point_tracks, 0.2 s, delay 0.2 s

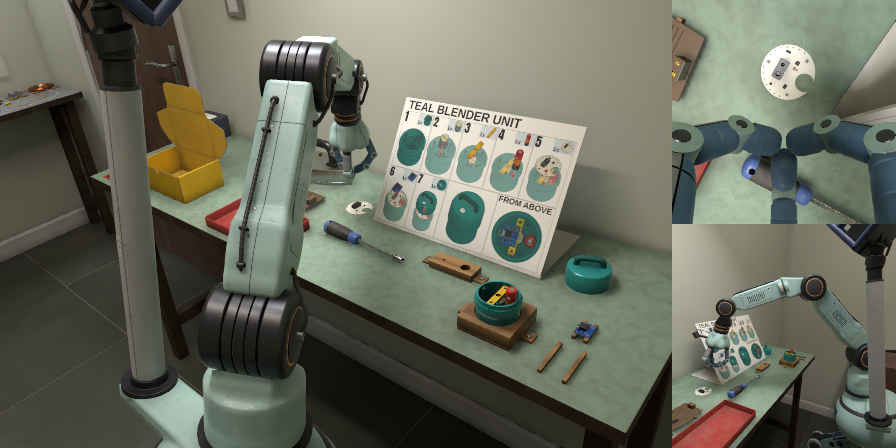R 41 -121 1350, 10 73 68, 75 40 -53, 6, tips 0 -11 133, 9 5 132, -9 6 133. Base. Camera 687, -10 -86 -50
0: (348.1, 129.6, 1.269)
1: (348.0, 170.3, 1.357)
2: (356.2, 174.0, 1.344)
3: (0.000, -0.011, 0.133)
4: (0.009, 0.005, 0.132)
5: (-0.009, 0.006, 0.133)
base: (0.000, 0.000, 0.000)

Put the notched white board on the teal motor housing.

0: (357.2, 147.1, 1.344)
1: (352.8, 188.6, 1.420)
2: (360.7, 192.2, 1.406)
3: (0.000, -0.011, 0.132)
5: (-0.009, 0.005, 0.132)
